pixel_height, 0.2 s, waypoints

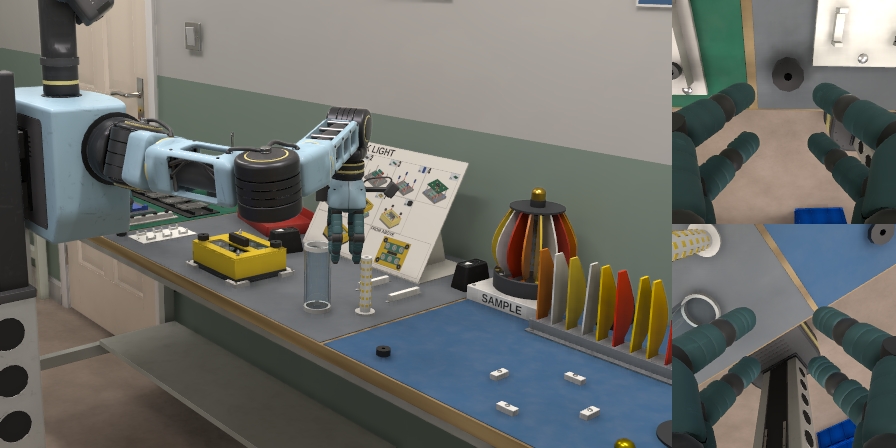R 24 450 1486, -1 100 1, 9 1 -100, 34, tips 19 -25 131, 19 25 131, -19 24 131, -19 -24 131. L -530 547 2075, 0 100 -1, 66 0 -76, 34, tips 19 25 131, 19 -25 131, -19 -25 131, -19 25 131. Base. Camera 604, 1 26 97, 100 -2 0

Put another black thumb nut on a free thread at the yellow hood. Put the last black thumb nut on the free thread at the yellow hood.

R359288104499494499501t500500500i500500500m500500500r500500500 L113214056501500500499t500500500i500500500m500500500r500500500 B500500500
